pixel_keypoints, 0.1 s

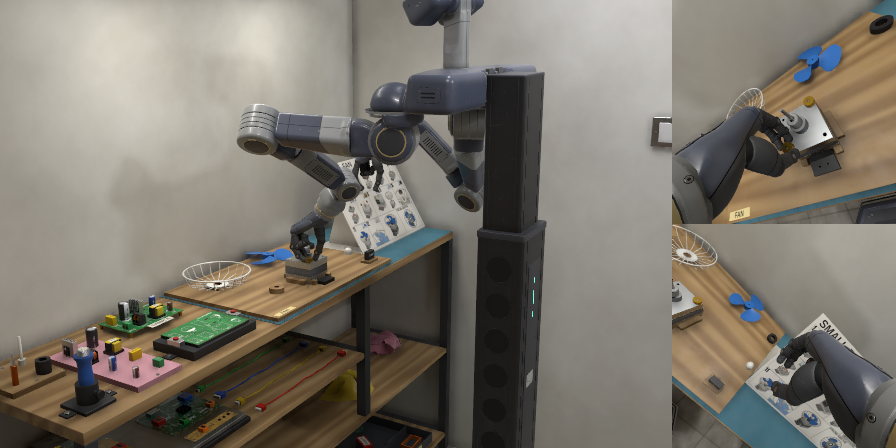R 95 -110 2211, 2 97 25, -94 -7 34, 29, tips 15 25 124, 24 69 125, 6 69 125, -10 41 66, -21 39 59. L -71 88 1982, 2 97 24, 90 9 -43, 11, tips 25 -34 123, 24 -62 126, 4 -57 124, -10 -43 56, -22 -42 51. Base. Camera 1476, -2 -97 -24

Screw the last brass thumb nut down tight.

R531383500540444499522442501t500500500i500500501m500500500r500500500l499500500 L471482501479549500466547502t497505501i500495500m500493501r500500501l501500500 B500500500
